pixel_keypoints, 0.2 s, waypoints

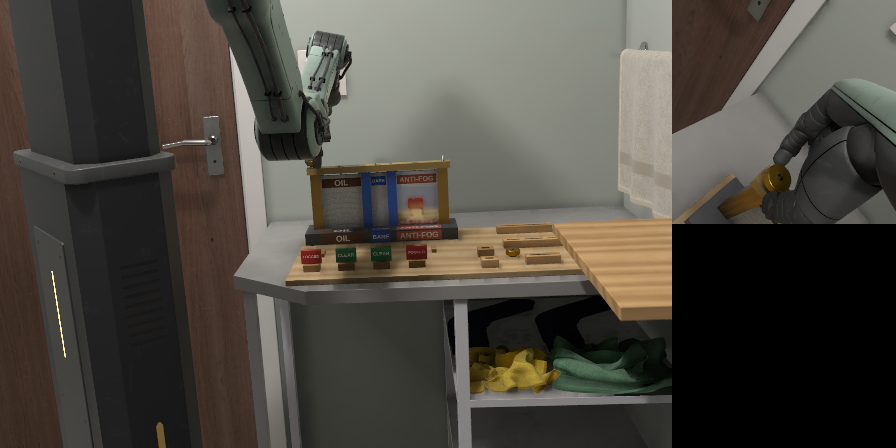R -51 -143 1725, 8 97 24, -27 -21 94, 16, tips 17 30 149, 24 78 151, 8 53 85, -13 50 75. Base. Camera 444, -7 -97 -23

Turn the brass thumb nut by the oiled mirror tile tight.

R471319500478403503475399498t485508500i514493500m500500500r500500500 B500500500
